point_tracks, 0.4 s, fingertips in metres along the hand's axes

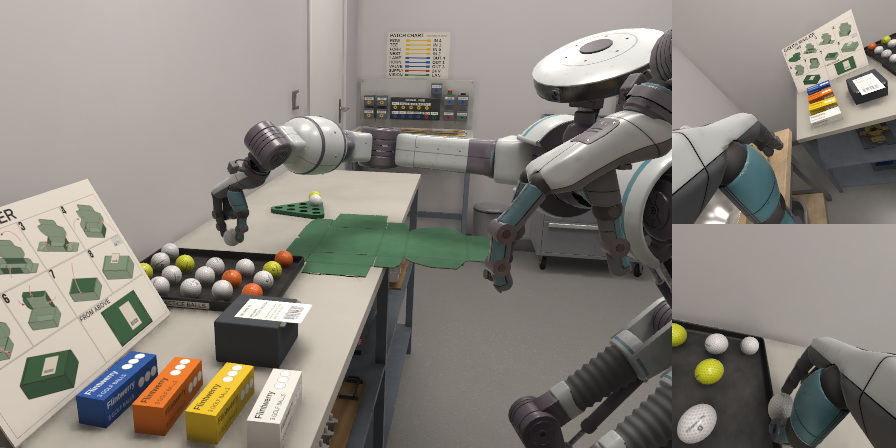R -253 20 1433, -1 96 27, -73 -19 65, 21, tips 22 29 153, 23 86 154, 9 54 84. L 241 44 637, -1 96 28, 98 -4 17, 119, tips 21 14 152, 30 -130 154, 6 -130 154. Base. Camera 494, 1 -96 -28
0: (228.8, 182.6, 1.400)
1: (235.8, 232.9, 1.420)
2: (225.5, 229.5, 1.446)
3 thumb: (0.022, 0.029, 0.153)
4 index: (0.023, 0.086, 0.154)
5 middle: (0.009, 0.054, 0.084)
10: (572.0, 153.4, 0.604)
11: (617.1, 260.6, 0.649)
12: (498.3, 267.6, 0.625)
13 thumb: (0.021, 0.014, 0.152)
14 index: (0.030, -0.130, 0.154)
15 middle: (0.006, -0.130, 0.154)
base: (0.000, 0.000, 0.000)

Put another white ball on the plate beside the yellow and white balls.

0: (245.5, 167.4, 1.489)
1: (249.7, 214.4, 1.512)
2: (244.3, 212.4, 1.531)
3 thumb: (0.022, 0.039, 0.151)
4 index: (0.024, 0.077, 0.152)
5 middle: (0.009, 0.054, 0.080)
10: (571.9, 152.6, 0.604)
11: (617.0, 259.8, 0.649)
12: (498.4, 266.8, 0.626)
